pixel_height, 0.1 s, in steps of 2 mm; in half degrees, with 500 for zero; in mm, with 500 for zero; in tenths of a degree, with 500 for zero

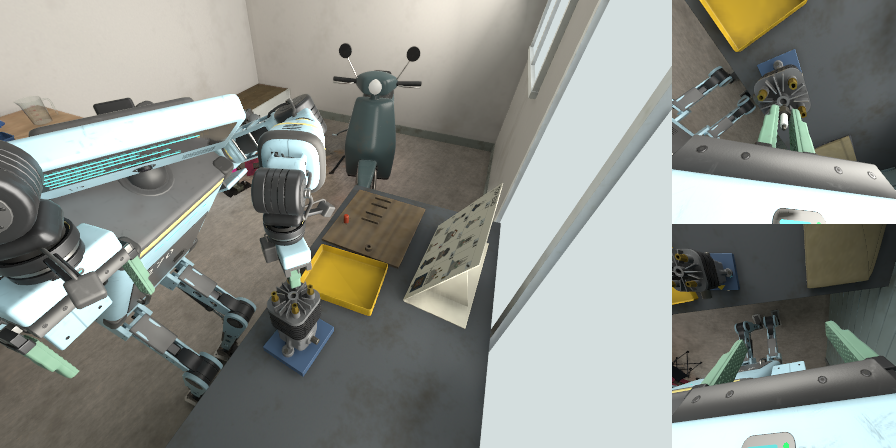R -291 358 205, 0 100 0, -33 0 -95, 110. L -83 483 375, 0 100 0, 42 0 -91, 16. Base. Camera 1484, 0 67 74, 100 0 0

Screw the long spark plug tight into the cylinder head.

R108321563 L291276500500500500497 B500500500
